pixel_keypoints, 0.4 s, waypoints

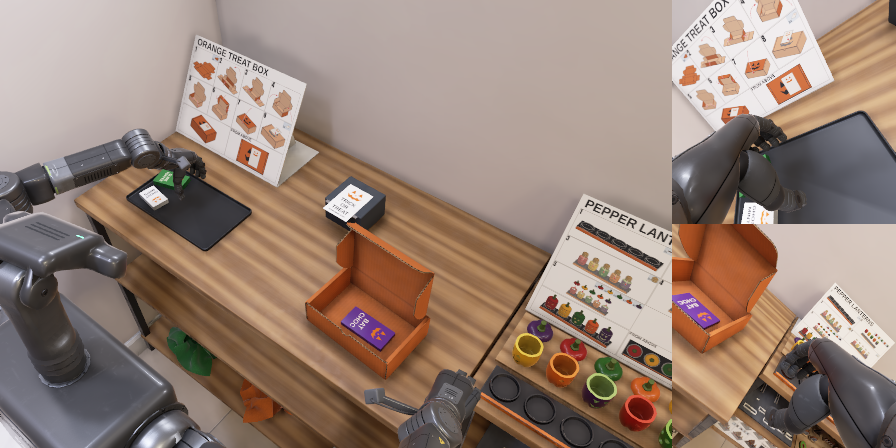R 191 326 1064, 9 55 83, 49 -75 45, 55, tips 15 12 124, 21 82 125, 4 82 126, -13 82 122, -27 85 109. L -381 -104 1555, 5 69 72, -43 67 -61, 73, tips 15 -3 124, 21 -91 126, 4 -91 126, -13 -91 121, -27 -89 109. Base. Camera 1958, -1 -68 -74

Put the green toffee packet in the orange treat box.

R608734500596793501611742499t500500500i500500500m500500499r500500500l500499500 L324361547324428546343393547t500500500i500500500m500500500r500500500l499497499 B500500500
